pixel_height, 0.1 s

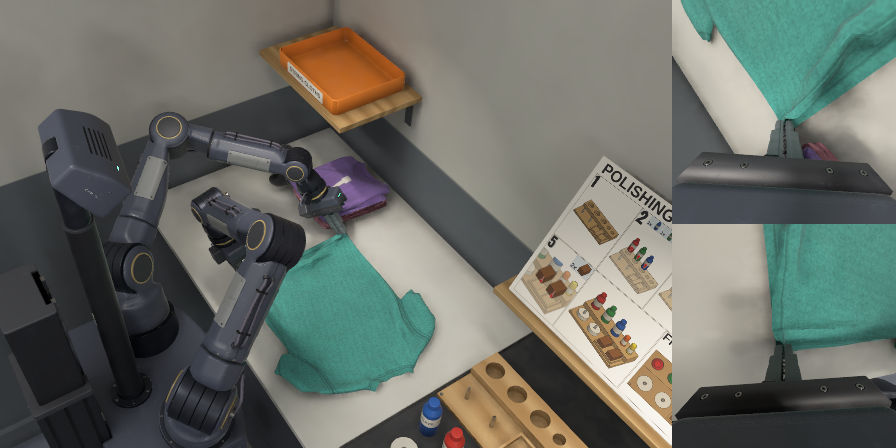R -188 1366 1154, 26 96 -7, 54 -21 -81, 2. L 51 1367 1315, 51 85 -15, -81 53 24, 2. Base. Camera 1404, 2 72 70, 100 -3 0

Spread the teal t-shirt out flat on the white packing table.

R242275034500500500510 L340229033500500500510 B500500500
